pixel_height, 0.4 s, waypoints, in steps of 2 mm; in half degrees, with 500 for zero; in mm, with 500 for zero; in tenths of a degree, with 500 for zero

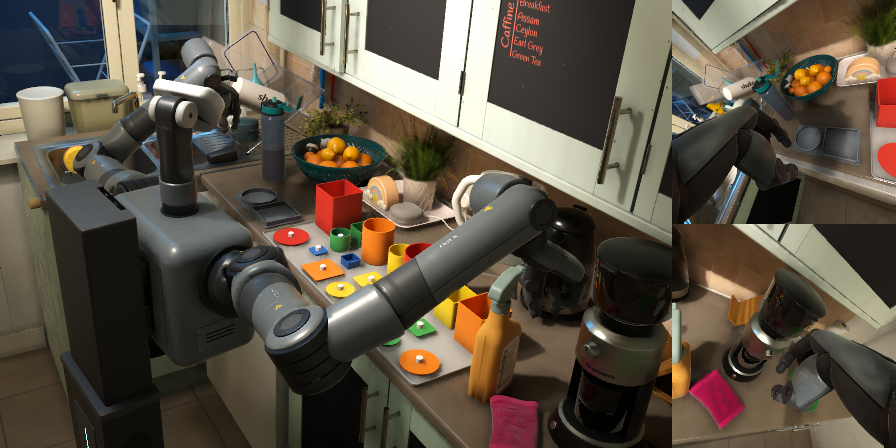R 352 611 938, 0 100 0, 100 0 4, 8, tips 17 29 123, 25 63 125, 6 44 75, -13 41 66. L -260 633 1807, 4 100 -7, -29 -6 -95, 14, tips 17 -25 123, 25 -67 125, 6 -44 75, -13 -40 67. Base. Camera 1826, 2 45 89, 100 -4 0

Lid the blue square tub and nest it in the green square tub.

R547308608500500500499t500500500i500500500m500501500r500500499 L274147578486494497501t500500500i501500500m500500500r500501499
